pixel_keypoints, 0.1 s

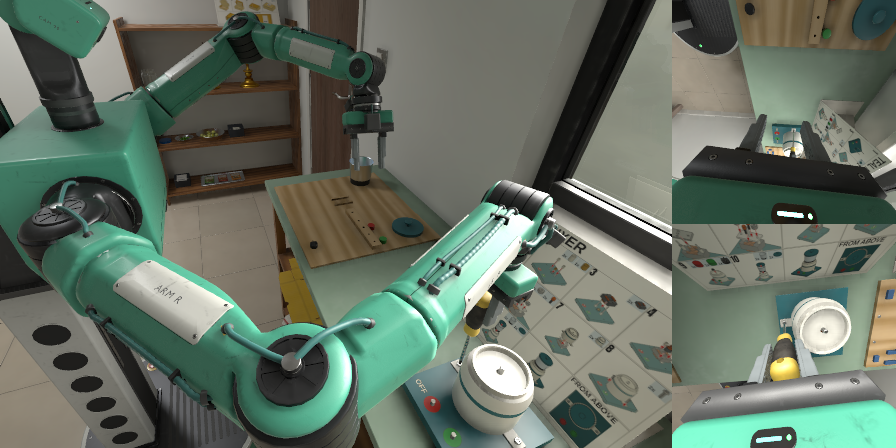R 254 151 588, 2 82 58, 42 52 -74, 33. L 80 -142 801, 6 97 24, 98 -10 18, 50. Base. Camera 647, 3 -82 -57

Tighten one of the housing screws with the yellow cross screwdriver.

R659551506640623483644636521 L530332500 B500500500
